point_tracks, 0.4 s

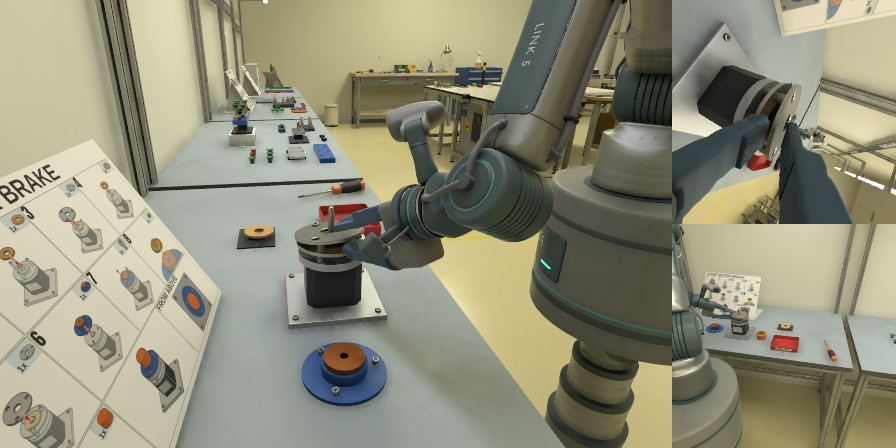R 18 7 596, -54 13 83, -28 -96 -3, 18. Base. Camera 376, 0 -92 -38
0: (403.6, 215.9, 0.497)
1: (350.8, 240.9, 0.597)
2: (343.3, 215.4, 0.596)
base: (0.000, 0.000, 0.000)

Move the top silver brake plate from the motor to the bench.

0: (404.6, 214.3, 0.496)
1: (349.5, 235.1, 0.596)
2: (342.9, 209.4, 0.593)
